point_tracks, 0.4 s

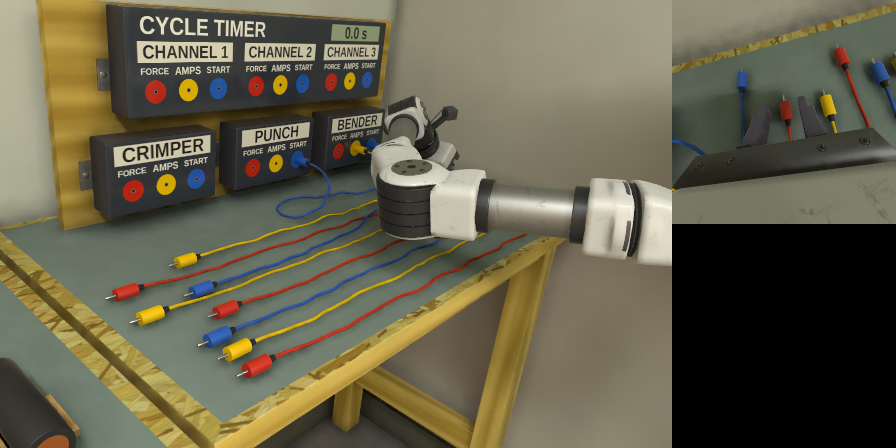R 235 -104 1216, 45 44 78, 73 31 -60, 39. Base. Camera 378, 9 -92 -38
0: (423.8, 145.8, 1.123)
1: (430.4, 172.2, 1.234)
2: (453.0, 179.2, 1.198)
base: (0.000, 0.000, 0.000)

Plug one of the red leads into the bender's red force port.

0: (422.2, 157.5, 1.131)
1: (430.8, 183.2, 1.239)
2: (449.2, 189.2, 1.210)
